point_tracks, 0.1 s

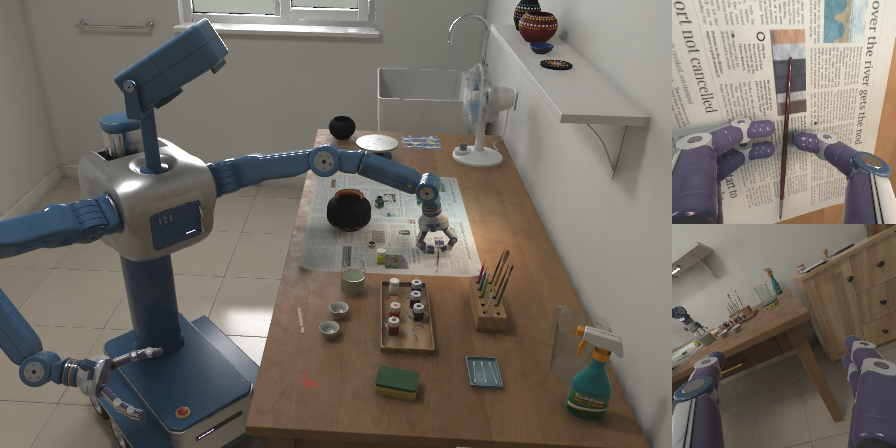R -422 355 1351, 99 15 5, -9 80 -60, 126, tips 0 -75 146, 12 74 147, -12 74 147. L 324 87 1926, 20 84 51, 96 -8 -25, 18, tips 0 18 130, 12 -17 131, -12 -16 129. Camera 1028, 1 -87 -50
0: (92.0, 374.5, 1.345)
1: (154.8, 351.4, 1.395)
2: (137.0, 413.8, 1.308)
3: (0.000, -0.075, 0.146)
4: (0.012, 0.074, 0.147)
5: (-0.012, 0.074, 0.147)
10: (432.2, 218.8, 1.865)
11: (442.8, 250.0, 1.921)
12: (430.9, 250.9, 1.930)
13: (0.000, 0.018, 0.130)
14: (0.012, -0.017, 0.131)
15: (-0.012, -0.016, 0.129)

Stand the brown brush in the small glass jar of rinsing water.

0: (92.4, 374.6, 1.345)
1: (155.2, 351.7, 1.395)
2: (137.3, 414.0, 1.308)
10: (432.0, 219.9, 1.866)
11: (441.6, 251.1, 1.924)
12: (431.6, 251.8, 1.932)
13: (0.000, 0.013, 0.130)
14: (0.012, -0.012, 0.131)
15: (-0.012, -0.013, 0.130)
